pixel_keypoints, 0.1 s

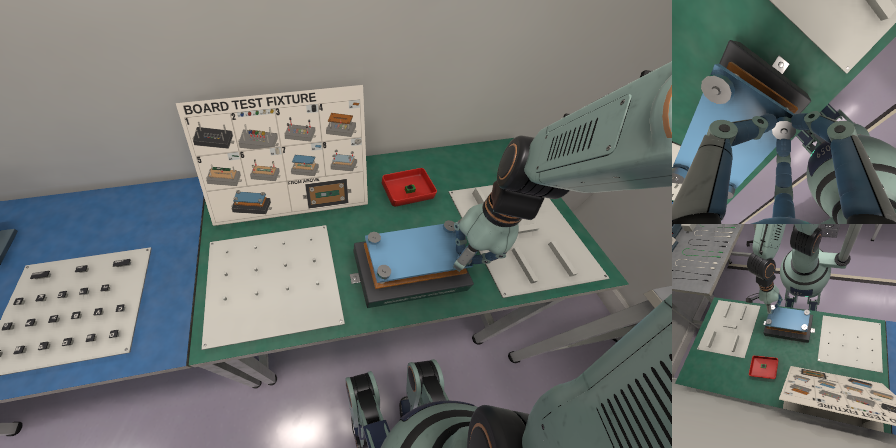R 266 67 594, 0 57 82, 28 79 -54, 21, tips 0 -18 145, 16 9 145, -17 9 146. Base. Head -10 56. Camera 643, 0 -56 -83

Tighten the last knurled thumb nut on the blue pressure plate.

R654497499625539492631555506t500509496i487495493m513492493
